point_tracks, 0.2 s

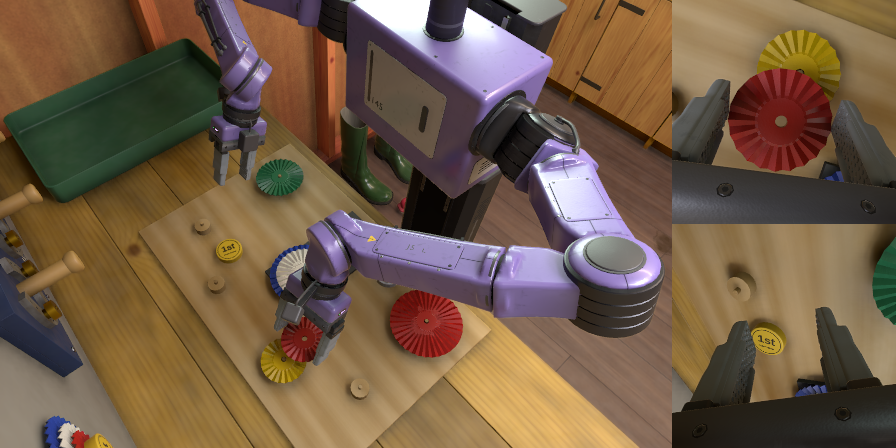R -208 -99 950, -24 78 58, 73 -25 64, 48. L -57 190 786, -28 78 55, -75 -54 38, 79. Base. Camera 836, 0 -57 -82
0: (238.8, 119.3, 0.880)
1: (216.5, 176.6, 0.928)
2: (246.0, 170.4, 0.971)
10: (319.5, 286.1, 0.720)
11: (279.4, 319.0, 0.805)
12: (322.5, 356.6, 0.767)
base: (0.000, 0.000, 0.000)

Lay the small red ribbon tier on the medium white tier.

0: (238.8, 119.5, 0.880)
1: (216.5, 176.8, 0.928)
2: (246.0, 170.6, 0.971)
10: (320.7, 249.2, 0.757)
11: (283.7, 278.0, 0.850)
12: (314.1, 316.6, 0.807)
